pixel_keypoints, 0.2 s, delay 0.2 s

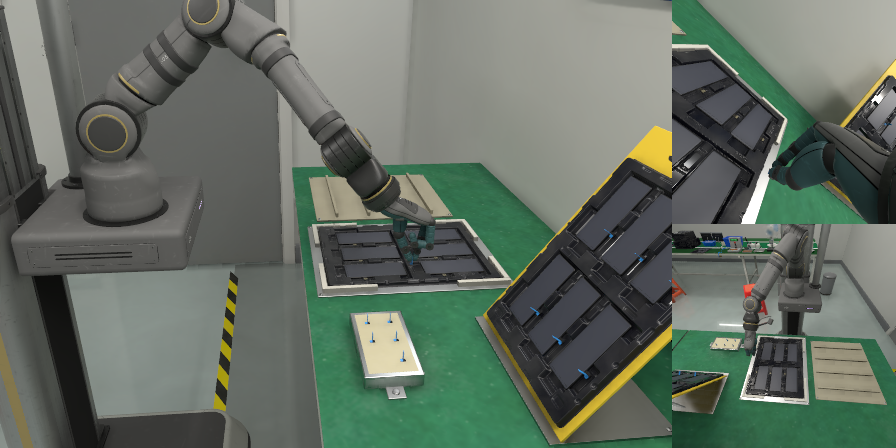R 130 52 946, 4 91 42, 100 -2 -5, 0, tips 13 33 104, 14 43 105, 5 37 60. Base. Camera 497, 1 -91 -42

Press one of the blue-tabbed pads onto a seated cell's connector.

R589416611582507605593507605t500503500i500498499m500500500 B500500500
